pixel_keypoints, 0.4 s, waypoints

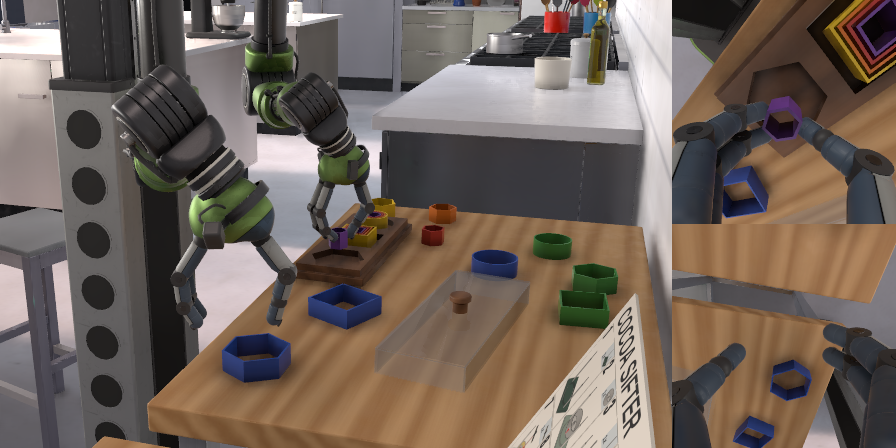R -112 98 937, 0 95 30, -100 -1 3, 68, tips 0 -43 145, 12 42 147, -12 42 147. L 7 12 1458, -6 96 28, 92 -6 39, 21, tips 0 19 144, 12 -21 147, -12 -17 145. Base. Camera 1336, 0 -96 -29

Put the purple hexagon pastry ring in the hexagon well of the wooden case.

R395474500440630500358627500t500500500i500501500m500500500 L507433506509532504496533508t500492498i500513496m500503499 B500500500
